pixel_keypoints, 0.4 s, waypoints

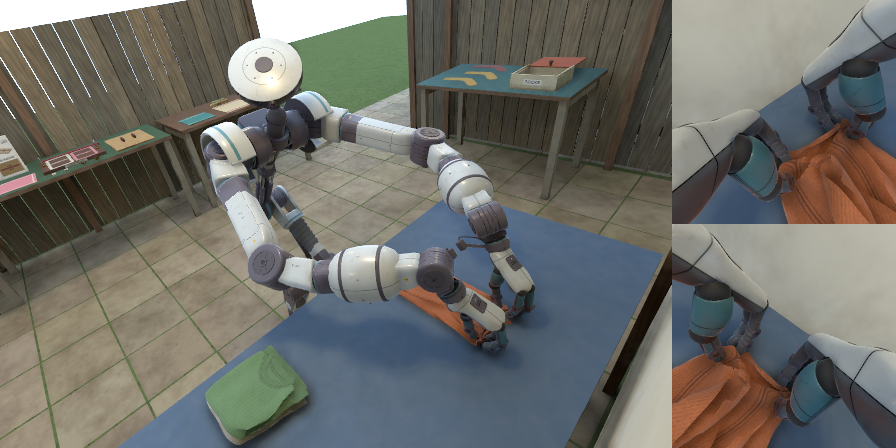R 376 291 917, 18 76 62, 80 25 -54, 17, tips 21 38 153, 30 75 155, 6 76 154. L 468 231 980, 6 84 53, -56 -41 72, 15, tips 22 -39 153, 30 -74 155, 6 -75 155. Base. Camera 828, -15 -82 -56

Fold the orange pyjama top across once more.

R644625509636664504646670511t500505501i500493500m500493500 L674573509661619504669626514t499495500i500510499m500508500 B500500500
